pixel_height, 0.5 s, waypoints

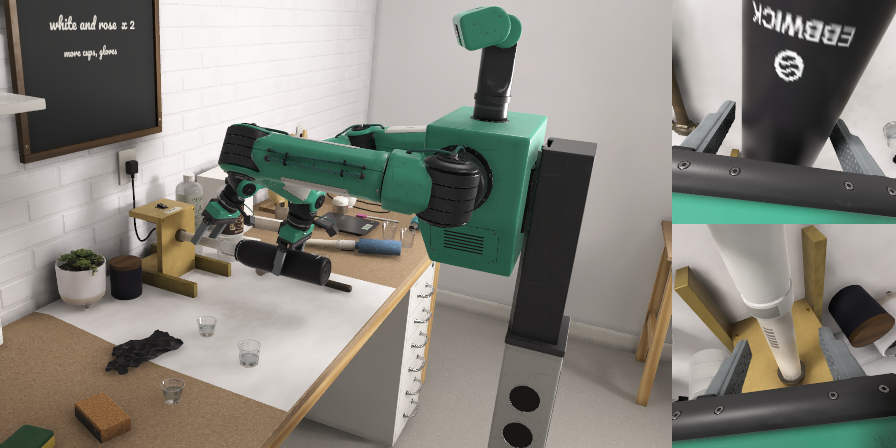R -332 656 1667, -53 85 1, -40 -24 -89, 70. L -88 669 1554, -22 97 9, -42 -1 -91, 96. Base. Camera 796, 2 33 94, 100 -7 0

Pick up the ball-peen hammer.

R206233155 L286262130500500500500 B500500500
